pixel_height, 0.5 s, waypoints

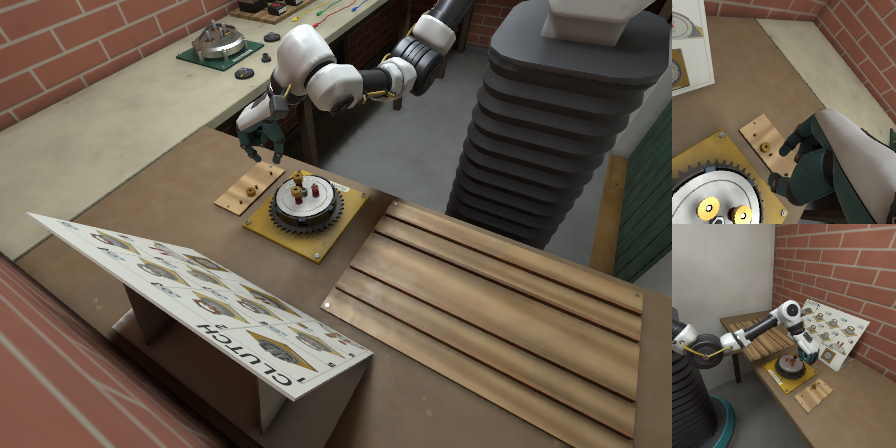R -166 436 552, 0 100 0, -98 0 19, 13, tips 15 27 124, 15 66 125, 7 44 74, -10 40 66, -21 39 60. Base. Camera 558, -4 76 65, 100 6 0

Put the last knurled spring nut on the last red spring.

R246176056500461501500t500500500i500500500m500500500r500500500l500500499 B500500500
